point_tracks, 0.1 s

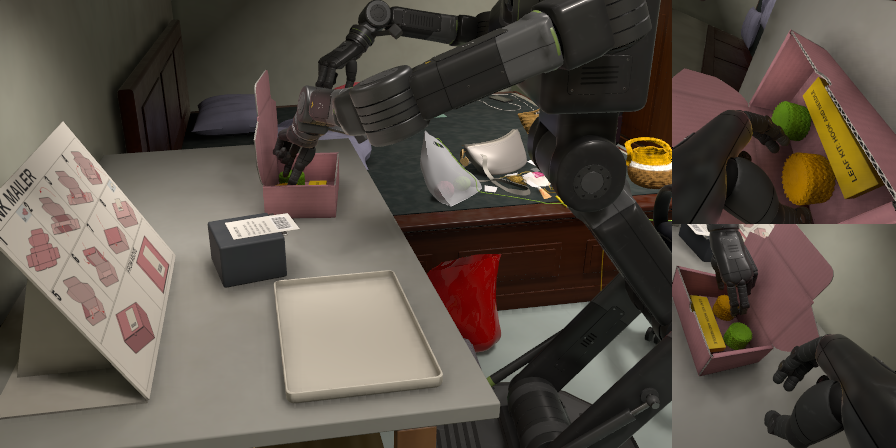R 1 -301 1614, -11 95 29, -78 10 -62, 29, tips 15 25 124, 24 69 125, 7 68 125, -10 40 66, -21 39 59. L -96 -93 1419, -38 85 37, 5 42 -90, 69, tips 15 -5 124, 23 -89 125, 7 -89 125, -10 -40 66, -21 -39 59. Base. Camera 1333, -3 -92 -40
0: (340.9, 46.1, 1.579)
1: (343.2, 97.7, 1.629)
2: (327.4, 97.3, 1.599)
3: (0.015, 0.025, 0.124)
4: (0.024, 0.069, 0.125)
5: (0.007, 0.068, 0.125)
6: (-0.010, 0.040, 0.066)
7: (-0.021, 0.039, 0.059)
10: (310.1, 127.7, 1.374)
11: (289.1, 186.7, 1.379)
12: (289.4, 171.3, 1.459)
13: (0.015, -0.005, 0.124)
14: (0.023, -0.089, 0.125)
15: (0.007, -0.089, 0.125)
16: (-0.010, -0.040, 0.066)
17: (-0.021, -0.039, 0.059)
base: (0.000, 0.000, 0.000)

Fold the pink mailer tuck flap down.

0: (340.9, 46.2, 1.579)
1: (343.1, 97.7, 1.629)
2: (327.4, 97.4, 1.599)
4: (0.024, 0.069, 0.126)
5: (0.007, 0.068, 0.126)
10: (313.4, 112.2, 1.361)
11: (292.3, 171.9, 1.366)
12: (292.4, 157.2, 1.447)
